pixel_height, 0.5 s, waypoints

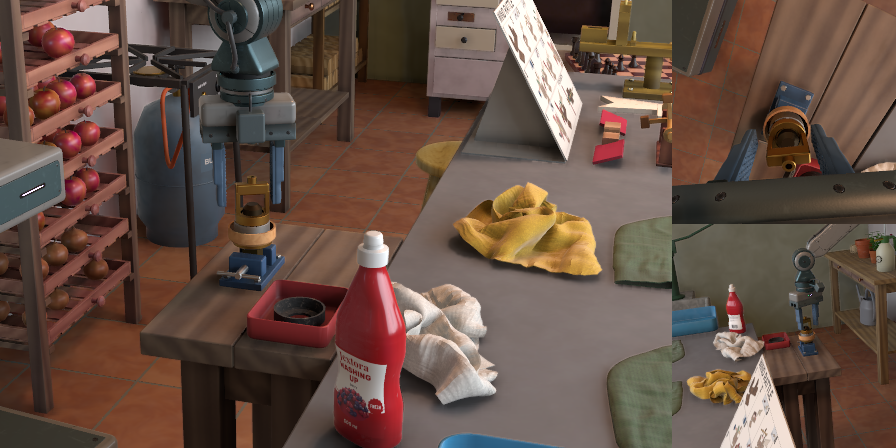R -99 462 1293, 0 100 -1, 98 0 19, 55. Camera 565, 1 36 93, 100 -2 0

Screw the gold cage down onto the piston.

R250199099500499500500
